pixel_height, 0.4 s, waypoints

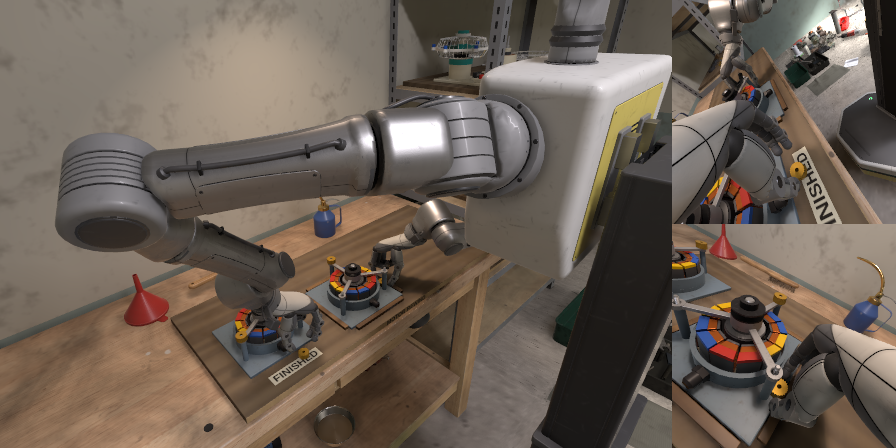R 103 666 909, -16 96 -22, -80 0 60, 18, tips 15 27 134, 17 75 135, 7 47 81, -11 43 72. L -102 641 657, 0 100 1, -74 1 -67, 39, tips 14 -23 134, 25 -78 135, 7 -78 136, -11 -43 71. Base. Camera 709, -2 47 88, 100 4 0

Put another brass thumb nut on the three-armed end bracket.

R382279042500500500496t501504500i500496500m500500500r500501500 L301339068500500500501t500501500i500500500m500500500r500500500
